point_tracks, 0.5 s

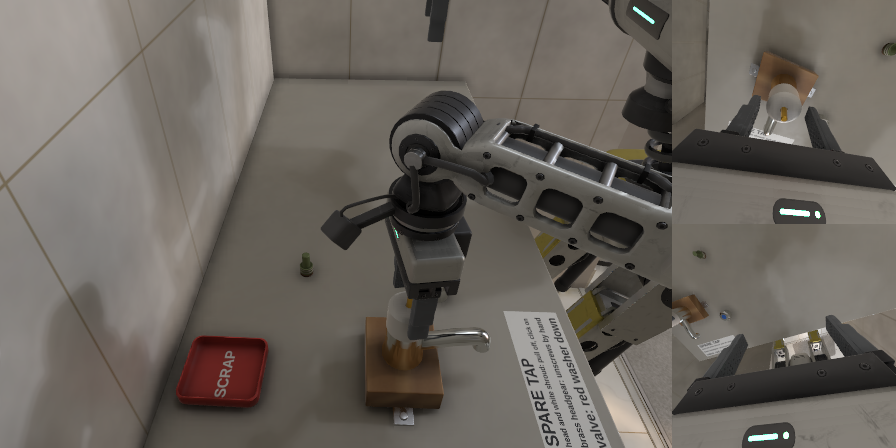R 145 -303 675, 0 76 64, 12 -64 76, 110. L 83 87 509, 0 76 65, -11 -65 75, 63. Base. Camera 526, 0 -76 -64
0: (446.0, -78.1, 0.598)
1: (435.2, 32.5, 0.626)
2: (431.3, 6.1, 0.724)
10: (422.3, 218.9, 0.431)
11: (400.9, 274.0, 0.540)
12: (418.5, 332.0, 0.477)
base: (0.000, 0.000, 0.000)

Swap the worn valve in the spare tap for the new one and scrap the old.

0: (446.0, -78.1, 0.598)
1: (435.2, 32.5, 0.626)
2: (431.3, 6.1, 0.725)
10: (446.5, 157.6, 0.454)
11: (422.3, 223.8, 0.562)
12: (440.8, 270.0, 0.502)
